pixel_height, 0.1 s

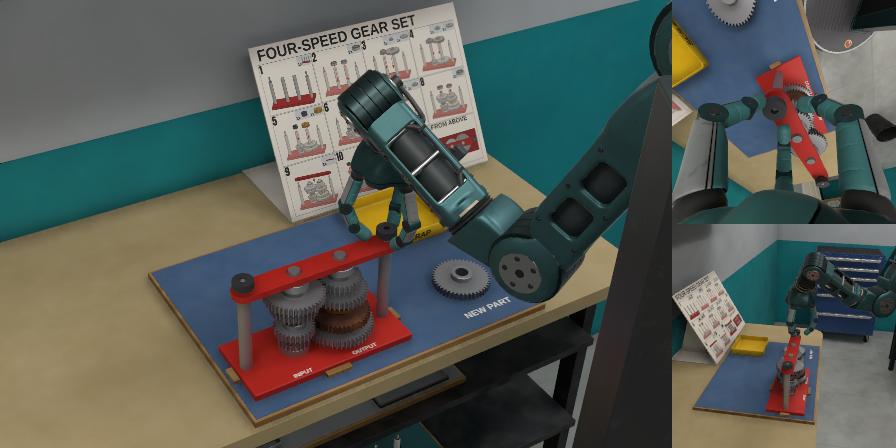R 83 804 1128, 0 100 0, -42 0 -91, 40, tips 0 -33 154, 23 13 152, -22 13 152. Base. Camera 989, 1 58 82, 100 -2 0

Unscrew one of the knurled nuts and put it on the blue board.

R375223183500502500497t500506499i500500500m499501500 B500500501
